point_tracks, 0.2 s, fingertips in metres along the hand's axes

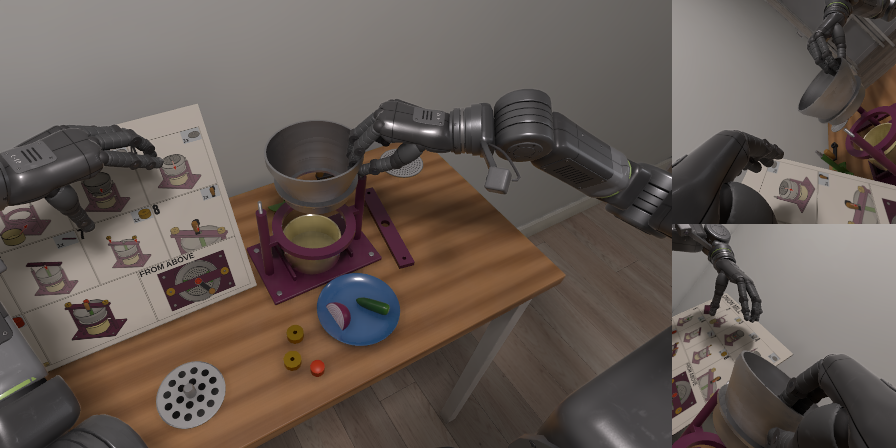R 33 -85 649, -62 43 66, -76 -54 -36, 0, tips 15 38 124, 23 52 124, 6 51 126, -10 42 56, -22 42 51. L -275 -41 574, 16 23 96, -69 72 -6, 96, tips 15 12 123, 21 -106 124, 4 -106 125, -13 -107 122, -28 -104 102. Base. Camera 666, 2 -67 -75
0: (419.7, 115.0, 0.570)
1: (363.0, 167.7, 0.653)
2: (352.7, 159.6, 0.646)
3 thumb: (0.015, 0.038, 0.124)
4 index: (0.023, 0.052, 0.124)
5 middle: (0.006, 0.051, 0.126)
6 ring: (-0.010, 0.042, 0.056)
7 little: (-0.022, 0.042, 0.051)
10: (45.0, 154.7, 0.458)
11: (85.6, 223.3, 0.570)
12: (151.0, 157.9, 0.577)
13 thumb: (0.015, 0.012, 0.123)
14 index: (0.021, -0.106, 0.124)
15 middle: (0.004, -0.106, 0.125)
16 ring: (-0.013, -0.107, 0.122)
17 little: (-0.028, -0.104, 0.102)
base: (0.000, 0.000, 0.000)

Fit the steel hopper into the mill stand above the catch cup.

0: (417.1, 125.7, 0.584)
1: (361.8, 175.8, 0.667)
2: (351.7, 167.9, 0.659)
3 thumb: (0.016, 0.054, 0.118)
4 index: (0.022, 0.047, 0.123)
5 middle: (0.005, 0.043, 0.122)
6 ring: (-0.010, 0.042, 0.057)
7 little: (-0.021, 0.042, 0.051)
10: (45.1, 154.6, 0.459)
11: (85.6, 223.3, 0.570)
12: (151.0, 157.9, 0.577)
